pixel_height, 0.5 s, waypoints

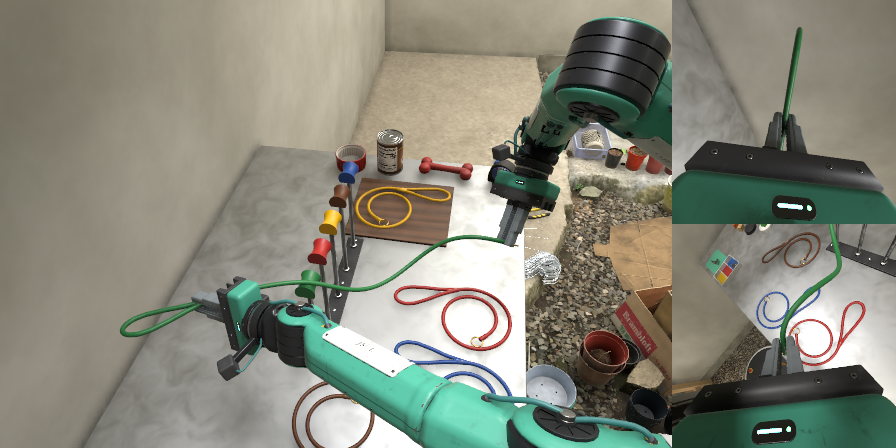R 273 718 690, -37 72 -58, -62 28 74, 8. L -269 672 533, -85 21 49, -6 -95 32, 8. Camera 942, -5 69 72, 100 7 0

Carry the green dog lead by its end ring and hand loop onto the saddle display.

R498261158500500500492 L211324205501500499493
